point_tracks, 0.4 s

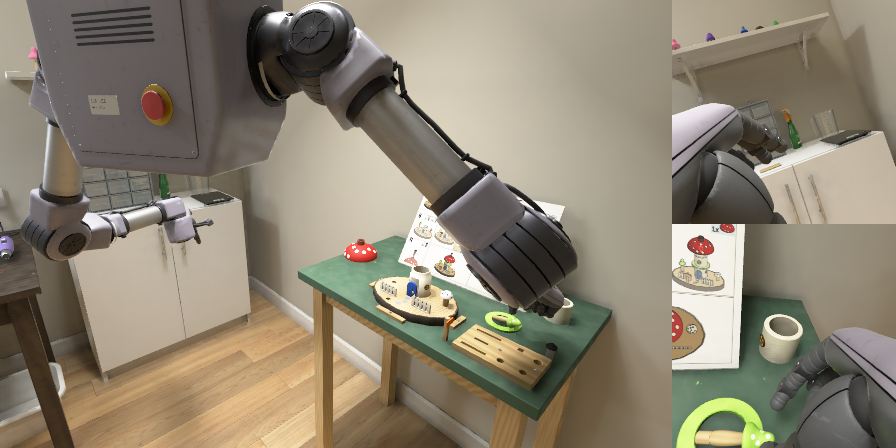R 433 199 837, -13 78 61, 98 -1 22, 14, tips 15 26 124, 22 67 125, 5 44 74, -11 40 66, -27 37 59. L -502 11 1253, -6 43 90, 49 80 -35, 96, tips 15 12 123, 26 -105 124, 5 -106 125, -16 -106 122, -40 -102 103. Base. Camera 528, 1 -95 -33
0: (545.8, 272.3, 0.763)
1: (514.5, 308.7, 0.833)
2: (527.2, 307.7, 0.840)
3: (0.015, 0.026, 0.124)
4: (0.022, 0.067, 0.125)
5: (0.005, 0.044, 0.074)
6: (-0.011, 0.040, 0.066)
7: (-0.027, 0.037, 0.059)
10: (180.2, 210.1, 1.145)
11: (197.3, 239.7, 1.233)
12: (185.6, 213.0, 1.273)
13: (0.015, 0.012, 0.123)
14: (0.026, -0.105, 0.124)
15: (0.005, -0.106, 0.125)
16: (-0.016, -0.106, 0.122)
17: (-0.040, -0.102, 0.103)
base: (0.000, 0.000, 0.000)

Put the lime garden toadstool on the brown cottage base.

0: (530.7, 282.7, 0.803)
1: (502.1, 316.5, 0.873)
2: (514.3, 315.6, 0.880)
3: (0.015, 0.027, 0.124)
7: (-0.027, 0.037, 0.060)
10: (180.1, 210.1, 1.145)
11: (197.2, 239.6, 1.233)
12: (185.6, 213.0, 1.274)
